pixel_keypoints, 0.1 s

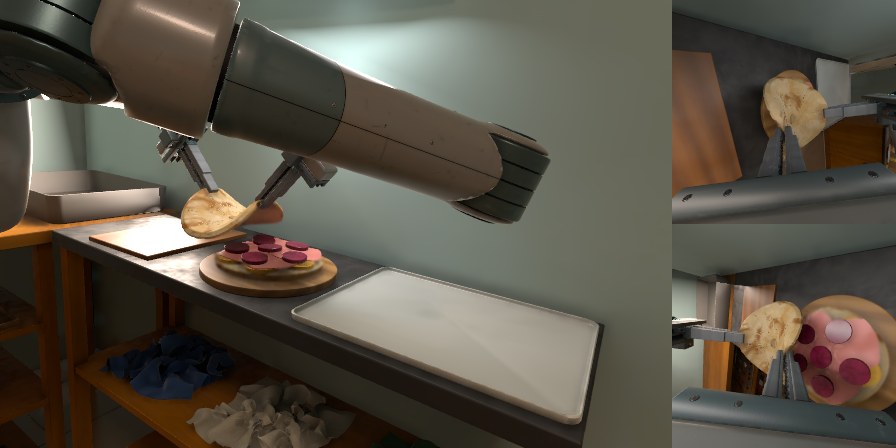R -146 -48 892, -63 60 50, 57 79 -22, 5. L -279 -77 970, 51 84 -18, 68 -52 -52, 6. Base. Camera 307, 8 -97 -22

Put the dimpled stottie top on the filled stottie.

R491411456450462460458480458 L370386462400447460391460464 B500500500
